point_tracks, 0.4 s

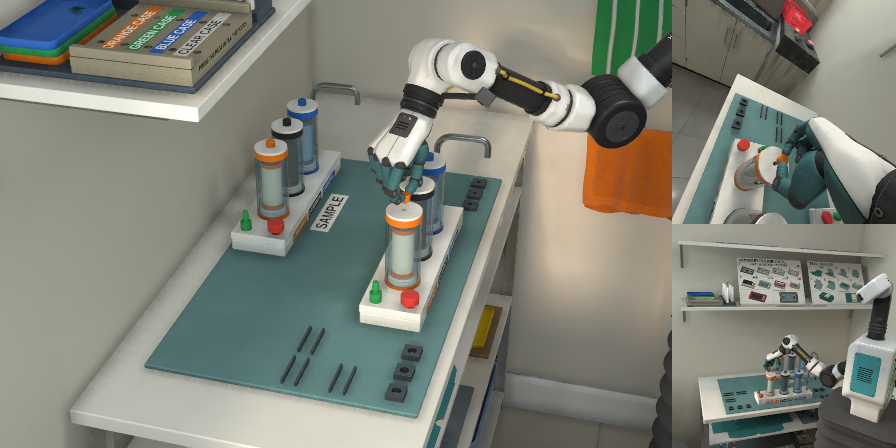R 106 -38 1763, -1 87 50, -60 40 -70, 4, tips 18 33 106, 19 59 109, 7 45 63, -10 42 56, -22 41 51. Base. Camera 1889, -1 -86 -51
0: (404.9, 129.6, 1.704)
1: (406.3, 196.0, 1.772)
2: (397.9, 201.7, 1.755)
3: (0.018, 0.033, 0.106)
4: (0.019, 0.059, 0.109)
5: (0.007, 0.045, 0.063)
6: (-0.010, 0.042, 0.056)
7: (-0.022, 0.041, 0.051)
base: (0.000, 0.000, 0.000)

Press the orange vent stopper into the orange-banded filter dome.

0: (404.3, 131.8, 1.705)
1: (404.9, 198.6, 1.771)
2: (397.9, 203.4, 1.757)
3: (0.018, 0.040, 0.103)
4: (0.020, 0.050, 0.104)
6: (-0.011, 0.042, 0.056)
7: (-0.021, 0.041, 0.052)
